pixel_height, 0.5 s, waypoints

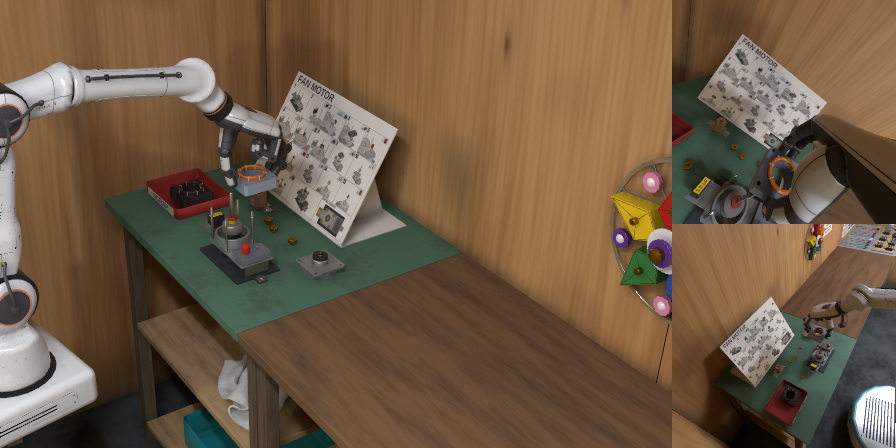R -164 1008 1996, 4 100 2, 83 -4 56, 76, tips 22 16 177, 34 113 178, 9 113 178, -15 61 79, -31 59 72. Camera 1217, 1 49 87, 100 -2 0

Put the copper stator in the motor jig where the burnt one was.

R230183182500501502485t502534495i499484498m499483496r500500500l501500500
